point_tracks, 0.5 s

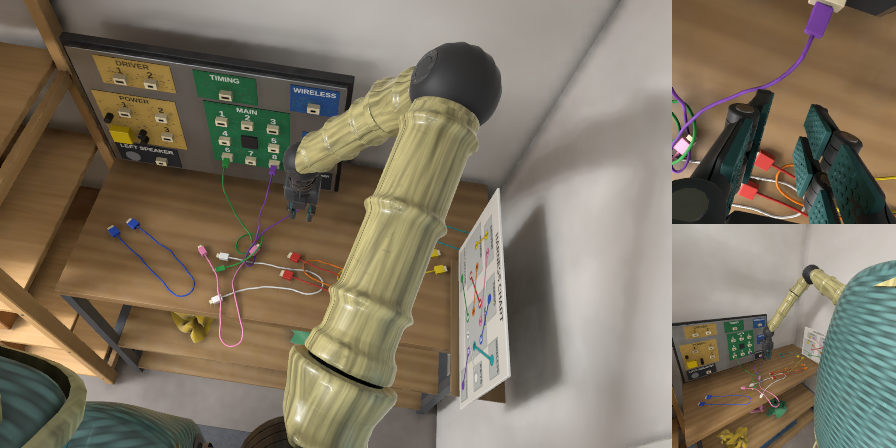R -86 -38 1281, -7 42 91, 99 16 0, 30. Camera 1954, 8 -52 -85
0: (301.8, 185.3, 1.172)
1: (291.7, 206.4, 1.281)
2: (310.9, 209.6, 1.281)

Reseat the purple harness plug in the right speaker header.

0: (306.9, 176.2, 1.201)
1: (296.9, 197.3, 1.311)
2: (315.6, 200.3, 1.311)
